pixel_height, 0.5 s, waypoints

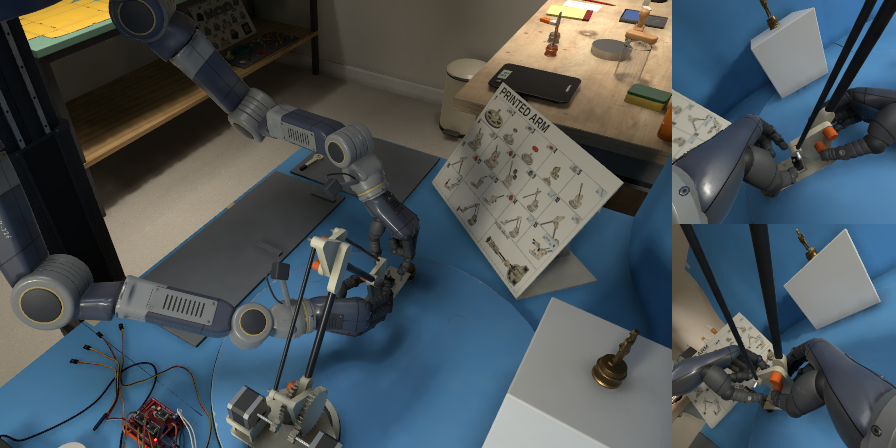R 62 698 657, 52 19 83, 85 -2 -52, 28, tips 15 26 124, 21 69 125, 5 69 126, -13 64 121, -28 66 110. L 98 701 708, -5 98 -18, -85 5 52, 18, tips 16 -24 124, 15 -70 126, 7 -44 74, -10 -41 65, -22 -39 59. Base. Camera 816, 0 65 76, 100 1 0

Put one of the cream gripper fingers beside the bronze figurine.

R372282118500500500485t500515496i500489497m500495499r500500500l500501500 L390259126501500500502t499502500i499498500m500501500r500501500l500500500 B500500500
